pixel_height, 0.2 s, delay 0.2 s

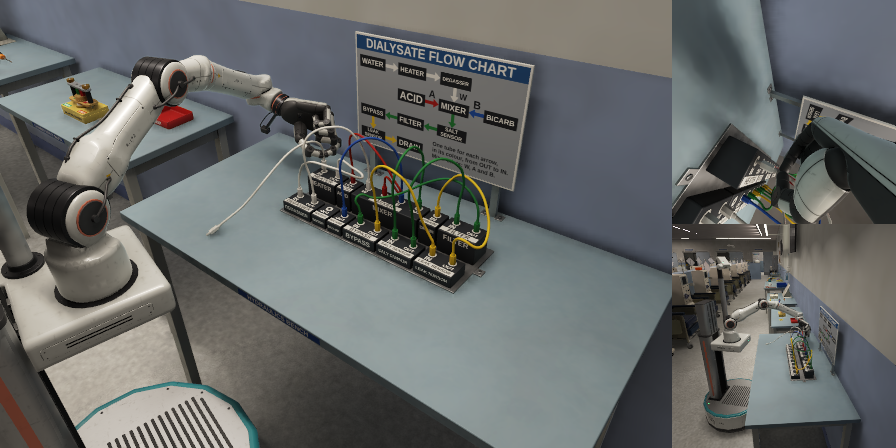R -64 713 1348, 27 40 -88, 94 9 33, 0, tips 26 56 155, 27 74 157, 10 64 89, -14 61 79, -31 59 72. Base. Camera 836, -3 57 82, 100 5 0

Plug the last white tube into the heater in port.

R324158113500500500501t501519489i504483489r500500500l501500501 B500500500
